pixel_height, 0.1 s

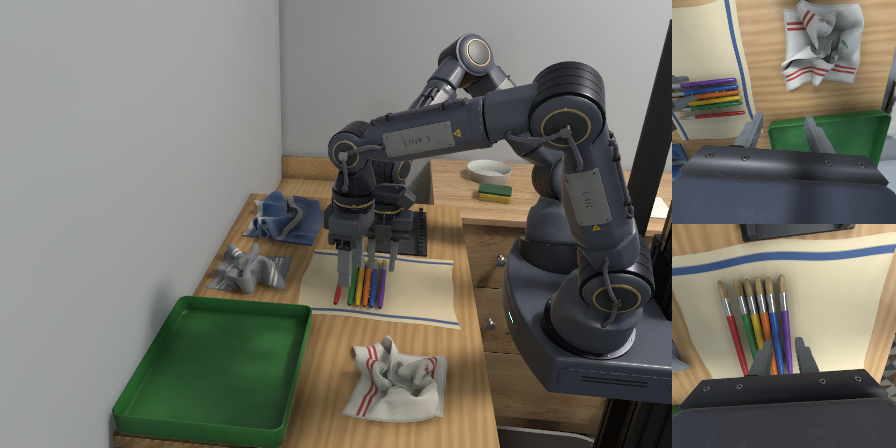R 110 655 1102, 0 100 0, 99 0 -13, 32. L 37 546 898, 1 100 0, -32 0 -95, 59. Base. Camera 706, 1 46 89, 100 -2 0

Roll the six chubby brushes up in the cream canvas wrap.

R375258058 L345269149500517501473 B500500500
